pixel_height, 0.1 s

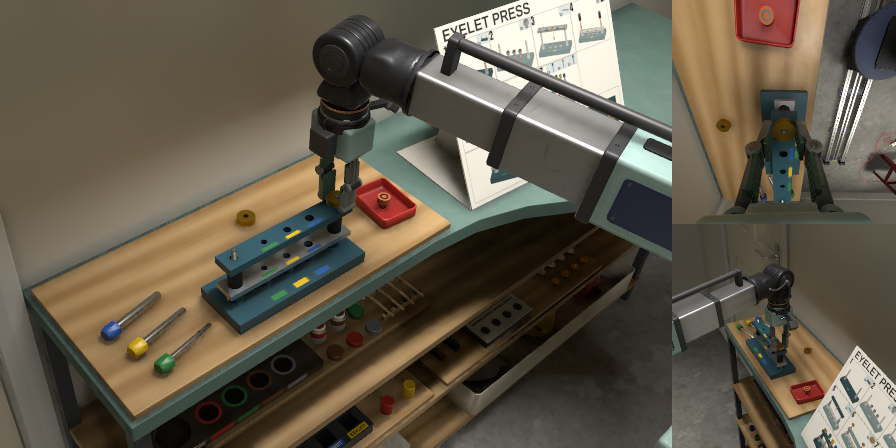R 50 712 873, 0 100 0, 71 0 -70, 27. Camera 842, 5 66 75, 100 -7 0

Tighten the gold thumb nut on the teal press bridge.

R336193130501550500491
